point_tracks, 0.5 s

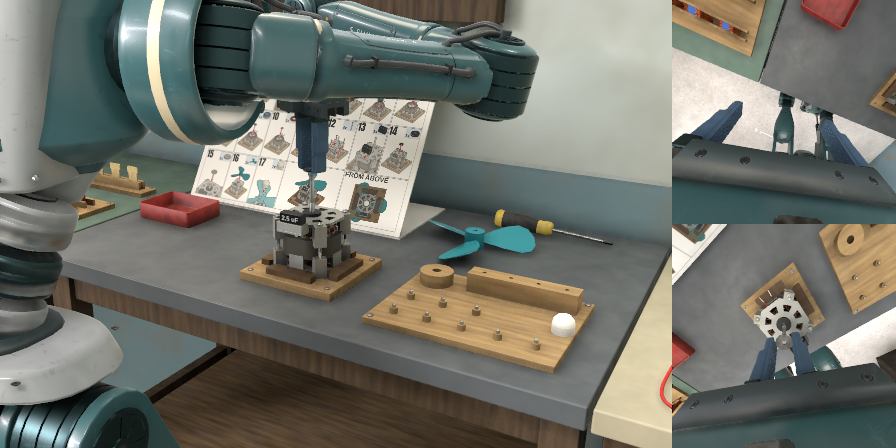R -34 -89 1088, -1 95 31, 61 25 -75, 23. L -418 -188 1142, -1 95 32, 93 12 -33, 110. Base. Camera 435, 1 -95 -32
0: (310.8, 76.7, 1.051)
1: (302.5, 158.3, 1.104)
2: (319.9, 163.9, 1.072)
10: (49.1, 15.7, 1.104)
11: (93.4, 101.1, 1.121)
12: (23.3, 95.2, 1.164)
base: (0.000, 0.000, 0.000)

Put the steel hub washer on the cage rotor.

0: (311.4, 80.3, 1.053)
1: (303.8, 161.8, 1.105)
2: (319.5, 167.0, 1.076)
10: (49.0, 15.7, 1.104)
11: (93.4, 101.1, 1.121)
12: (23.3, 95.2, 1.164)
